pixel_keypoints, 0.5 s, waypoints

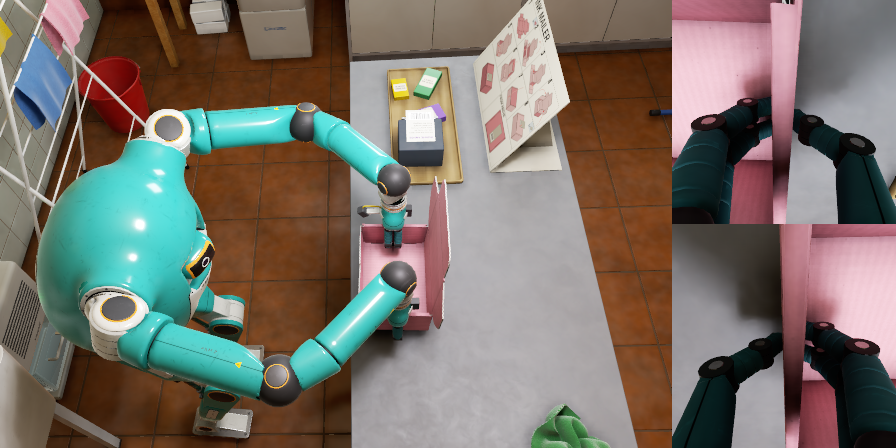R 138 231 1427, 7 53 85, 1 -85 53, 3, tips 0 -6 144, 12 15 146, -12 14 146. L 141 32 1553, 7 54 84, 6 -84 54, 4, tips 0 10 143, 12 -11 145, -12 -11 145. Base. Camera 1386, -7 -54 -84

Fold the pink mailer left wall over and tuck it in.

R560616500559654501559643499t500518489i500484494m500483492 L556477500556513499556522501t500484492i500513494m500513494 B516573465
